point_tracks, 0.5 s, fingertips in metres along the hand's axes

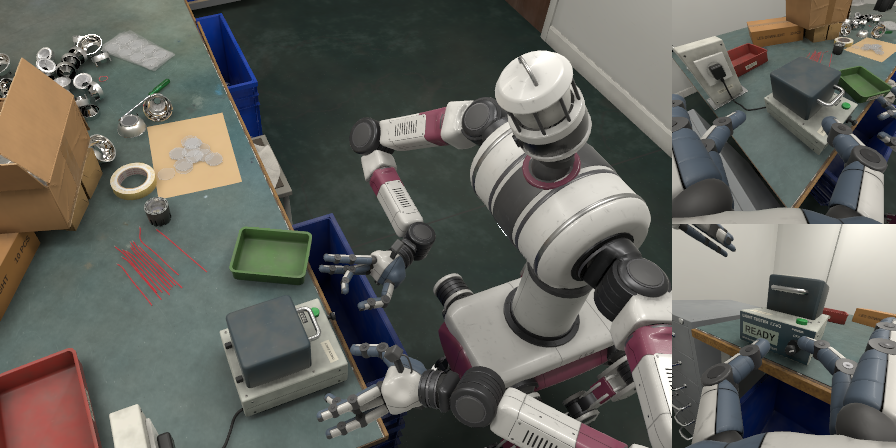R 42 156 1348, -66 49 -57, -71 -65 26, 32, tips 0 -26 145, 23 100 131, 0 24 146, -23 100 131. L 18 260 1076, -86 -2 51, 41 -62 67, 90, tips 0 55 145, 23 -102 129, 0 -53 147, -23 -102 129. Camera 1975, 0 -65 -76
0: (388.0, 265.6, 1.417)
1: (363.1, 303.2, 1.341)
2: (345.9, 286.9, 1.355)
3 thumb: (0.000, -0.026, 0.145)
4 index: (0.023, 0.100, 0.131)
5 middle: (0.000, 0.024, 0.146)
6 ring: (-0.023, 0.100, 0.131)
10: (409.3, 384.0, 1.015)
11: (357.8, 349.4, 1.113)
12: (332.3, 398.9, 1.039)
13 thumb: (0.000, 0.055, 0.145)
14 index: (0.023, -0.102, 0.129)
15 middle: (0.000, -0.053, 0.147)
16 ring: (-0.023, -0.102, 0.129)

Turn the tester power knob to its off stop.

0: (397.1, 281.3, 1.410)
1: (360.9, 311.7, 1.345)
2: (348.0, 292.5, 1.365)
4 index: (0.023, 0.103, 0.129)
6 ring: (-0.023, 0.103, 0.129)
10: (407.8, 384.8, 1.016)
11: (356.4, 350.2, 1.114)
12: (330.9, 399.8, 1.040)
14 index: (0.023, -0.102, 0.130)
16 ring: (-0.023, -0.102, 0.130)
